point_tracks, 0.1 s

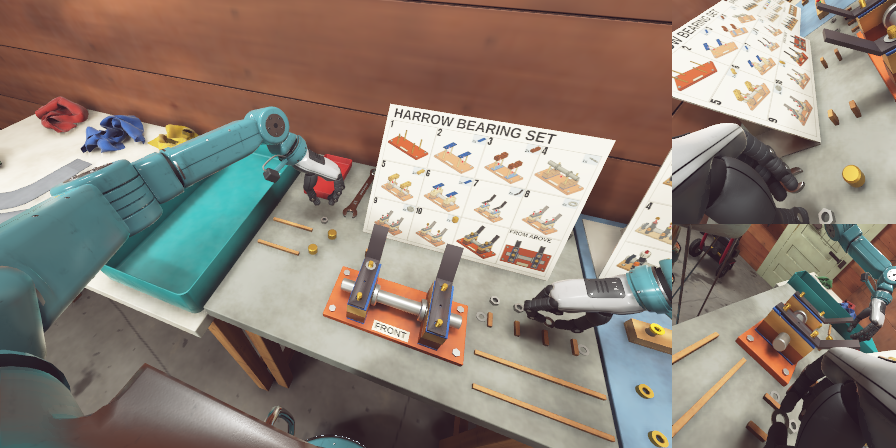R 368 172 507, -4 65 76, -94 -29 20, 6, tips 18 32 107, 19 61 108, 6 44 67. L -28 -58 698, -1 66 75, -98 13 -12, 18, tips 15 -30 124, 21 -63 126, 4 -63 126. Base. Camera 563, 0 -66 -75
0: (594.1, 288.5, 0.416)
1: (552.8, 323.7, 0.504)
2: (536.9, 318.5, 0.509)
3: (0.018, 0.032, 0.107)
4: (0.019, 0.061, 0.108)
5: (0.006, 0.044, 0.067)
10: (321.9, 157.5, 0.608)
11: (315.4, 199.8, 0.695)
12: (331.1, 197.9, 0.700)
13: (0.015, -0.030, 0.124)
14: (0.021, -0.063, 0.126)
15: (0.004, -0.063, 0.126)
base: (0.000, 0.000, 0.000)

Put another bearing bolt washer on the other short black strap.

0: (564.1, 272.5, 0.413)
1: (527.1, 310.6, 0.502)
2: (512.8, 305.9, 0.507)
3: (0.018, 0.032, 0.105)
4: (0.019, 0.058, 0.107)
5: (0.007, 0.044, 0.068)
10: (321.8, 157.5, 0.608)
11: (315.3, 199.7, 0.696)
12: (331.1, 197.9, 0.700)
13: (0.016, -0.030, 0.124)
14: (0.021, -0.063, 0.125)
15: (0.004, -0.064, 0.125)
